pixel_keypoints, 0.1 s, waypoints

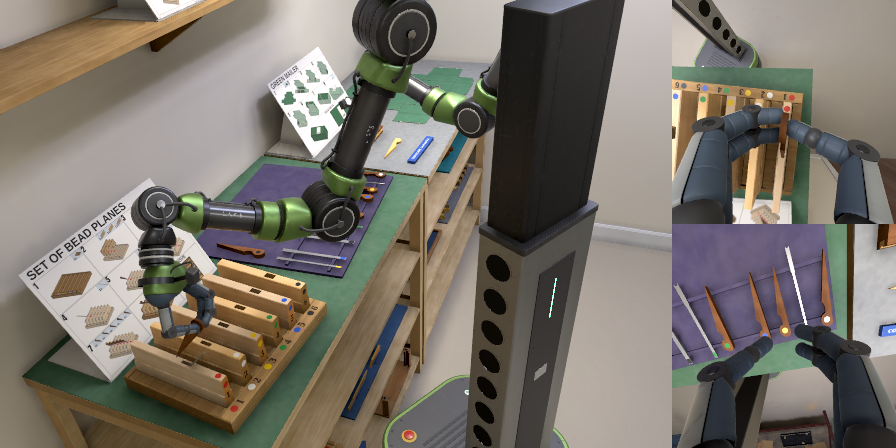R 77 -238 1786, -3 80 60, 48 -52 71, 24, tips 0 -21 145, 12 20 146, -12 20 146. L -248 194 1088, 47 80 37, -44 58 -69, 0, tips 0 9 128, 12 -8 130, -12 -8 130. Base. Camera 972, -8 -83 -55

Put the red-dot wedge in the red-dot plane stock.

R527327500520387498529376502t500500500i500500500m500499500 L330584501365663502370655499t500490494i500510495m500510495 B500500500
